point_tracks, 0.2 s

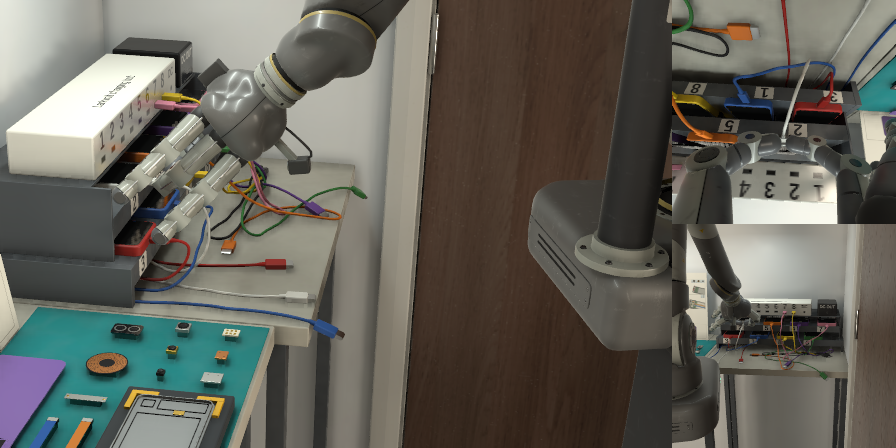R -204 -53 1263, -74 57 35, -12 40 -91, 4, tips 0 -15 158, 30 125 156, 0 12 161, -30 125 156. Base. Camera 1415, 4 -92 -39
0: (235.8, 117.5, 1.221)
1: (167.0, 174.8, 1.274)
2: (161.6, 182.1, 1.252)
3: (0.000, -0.015, 0.158)
4: (0.030, 0.125, 0.156)
5: (0.000, 0.012, 0.161)
6: (-0.030, 0.125, 0.156)
base: (0.000, 0.000, 0.000)

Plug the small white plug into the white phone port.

0: (236.2, 118.7, 1.222)
1: (166.2, 175.6, 1.272)
2: (161.7, 181.7, 1.254)
3: (0.000, -0.008, 0.154)
5: (0.000, 0.001, 0.154)
